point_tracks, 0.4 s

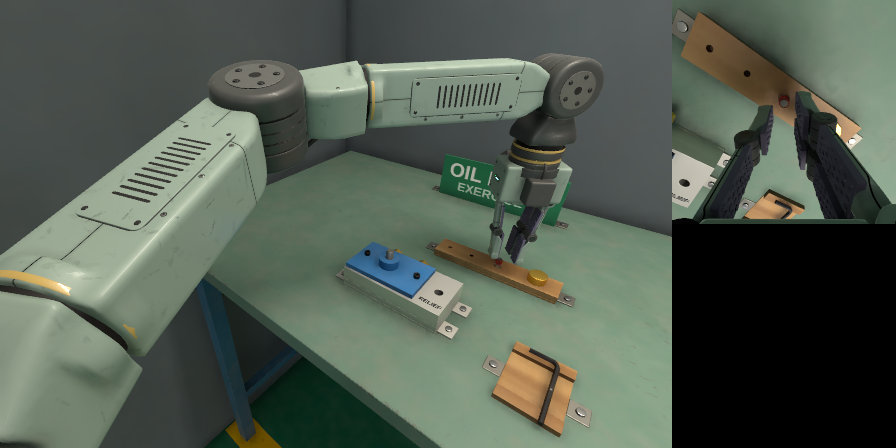R 275 38 540, 1 85 52, 100 4 -8, 20. Camera 373, -1 -85 -52
0: (526.3, 178.2, 0.477)
1: (491.9, 245.7, 0.542)
2: (517.3, 246.9, 0.538)

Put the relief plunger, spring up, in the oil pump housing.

0: (524.1, 185.1, 0.483)
1: (490.1, 251.2, 0.547)
2: (515.5, 252.4, 0.544)
